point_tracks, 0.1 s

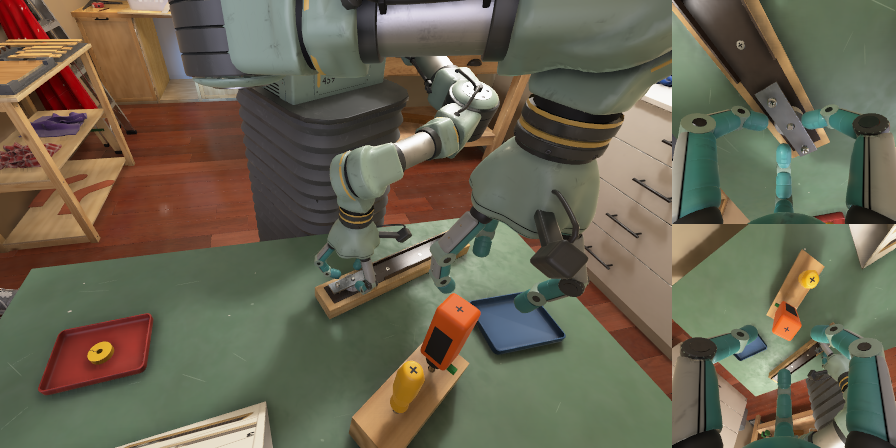R 156 53 338, -4 75 66, -69 -50 52, 68, tips 0 -42 146, 37 21 146, -36 21 147. L 30 108 653, -3 78 63, 50 55 -67, 40, tips 0 30 134, 24 -14 132, -24 -14 133. Base. Camera 558, 4 -75 -66
0: (535.5, 176.6, 0.259)
1: (526.3, 299.6, 0.315)
2: (447.4, 250.7, 0.362)
3: (0.000, -0.042, 0.146)
4: (0.037, 0.021, 0.146)
5: (-0.036, 0.021, 0.147)
10: (353.5, 230.9, 0.578)
11: (358.0, 286.4, 0.633)
12: (342.1, 266.6, 0.673)
13: (0.000, 0.030, 0.134)
14: (0.024, -0.014, 0.132)
15: (-0.024, -0.014, 0.133)
base: (0.000, 0.000, 0.000)

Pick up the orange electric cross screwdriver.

0: (535.6, 176.6, 0.259)
1: (526.4, 299.5, 0.315)
2: (447.4, 250.7, 0.362)
10: (353.5, 230.8, 0.577)
11: (358.8, 287.4, 0.631)
12: (341.4, 265.6, 0.675)
13: (0.000, 0.031, 0.133)
14: (0.027, -0.016, 0.133)
15: (-0.027, -0.016, 0.132)
